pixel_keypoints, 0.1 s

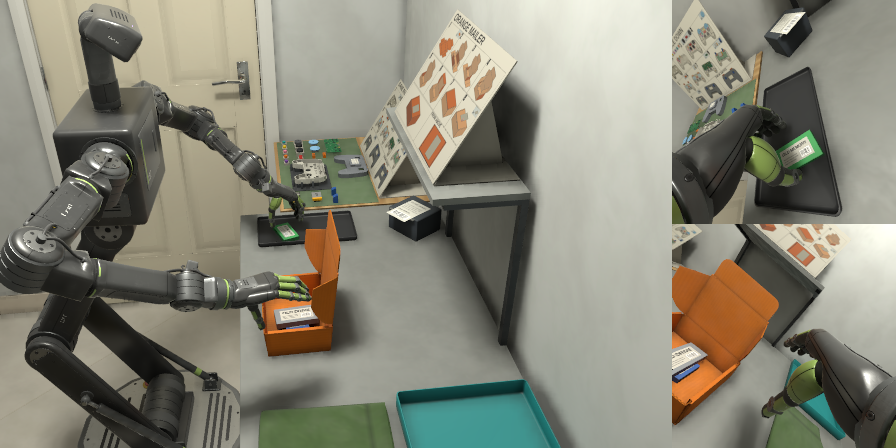R -116 178 1420, 49 62 61, 78 -63 1, 96, tips 15 -10 124, 21 104 125, 4 104 125, -13 105 122, -28 103 103. L -150 -11 2022, 0 86 51, -90 23 -38, 71, tips 15 -4 125, 21 -90 125, 4 -90 125, -12 -91 122, -27 -91 109. Base. Camera 1850, -1 -86 -52

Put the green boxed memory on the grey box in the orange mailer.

R413575500424649500466597500t500501500i500500500m500500500r500500500l500500500 L448446503438502504462493502t500500500i500500500m500499500r500500500l500498500 B500500500
